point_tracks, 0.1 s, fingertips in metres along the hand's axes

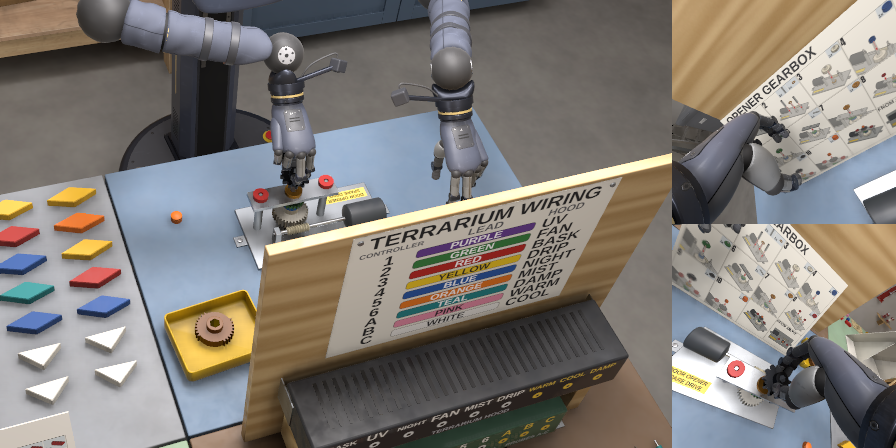R -72 -102 1884, -13 62 78, 30 77 -56, 14, tips 15 32 124, 24 59 125, 6 62 125, -10 42 56, -22 42 51. L 196 -63 1821, -13 62 78, -36 -76 54, 59, tips 15 -10 124, 24 -83 126, 7 -83 125, -10 -40 66, -21 -39 59. Camera 1571, 13 -62 -78
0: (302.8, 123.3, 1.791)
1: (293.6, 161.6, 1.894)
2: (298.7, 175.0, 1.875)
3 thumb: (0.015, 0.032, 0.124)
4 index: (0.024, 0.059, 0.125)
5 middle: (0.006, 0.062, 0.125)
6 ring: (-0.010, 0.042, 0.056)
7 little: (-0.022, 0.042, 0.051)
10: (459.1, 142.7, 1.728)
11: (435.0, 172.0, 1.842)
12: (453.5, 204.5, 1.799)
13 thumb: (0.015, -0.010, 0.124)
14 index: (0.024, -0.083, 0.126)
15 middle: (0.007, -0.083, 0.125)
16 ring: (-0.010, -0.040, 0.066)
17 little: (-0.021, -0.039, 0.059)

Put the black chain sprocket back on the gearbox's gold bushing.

0: (303.7, 124.2, 1.795)
1: (296.0, 164.9, 1.894)
2: (297.9, 173.1, 1.882)
3 thumb: (0.016, 0.042, 0.121)
4 index: (0.023, 0.055, 0.124)
5 middle: (0.006, 0.057, 0.123)
6 ring: (-0.011, 0.042, 0.056)
7 little: (-0.021, 0.041, 0.052)
10: (459.4, 142.6, 1.728)
11: (435.3, 172.0, 1.842)
12: (453.7, 204.4, 1.800)
13 thumb: (0.015, -0.009, 0.124)
15 middle: (0.007, -0.084, 0.125)
16 ring: (-0.010, -0.040, 0.065)
